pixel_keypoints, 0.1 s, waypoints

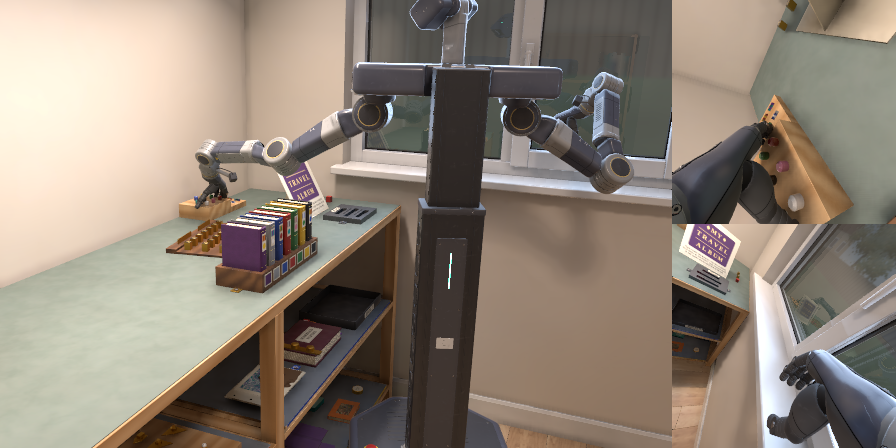R 732 -260 2043, -2 92 40, -59 -33 73, 50, tips 15 14 124, 21 79 125, 4 79 125, -13 80 122, -27 82 109. L -444 -67 2204, -42 85 33, -38 17 -91, 96, tips 14 27 114, 21 -123 112, 5 -122 116, -11 -121 113, -29 -114 95. Base. Camera 590, 2 -96 -28

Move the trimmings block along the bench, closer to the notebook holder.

R728324498732384497711375500t500500500i500501500m500500500r500500500l500500500 L383429497362477498380470497t497479508i502509505m497513503r500509504l500499500 B482507501
